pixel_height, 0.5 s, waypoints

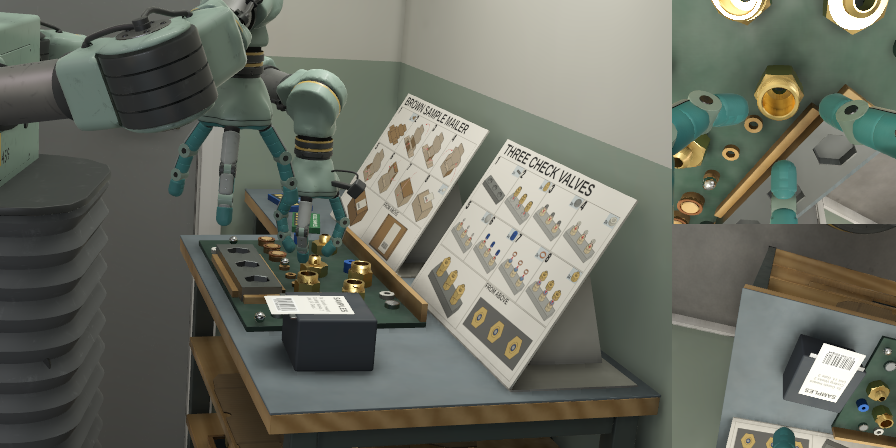R -104 316 1316, 0 100 0, 0 0 100, 142, tips 0 -82 147, 71 41 147, -71 41 147. L -10 484 1707, 0 100 0, -15 0 -99, 50, tips 0 33 146, 29 -17 146, -29 -17 146. Base. Camera 572, 2 25 97, 100 -7 0

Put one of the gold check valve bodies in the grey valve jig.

R230197256 L306278037500500500501t500500500i500500500m500500500 B500500500
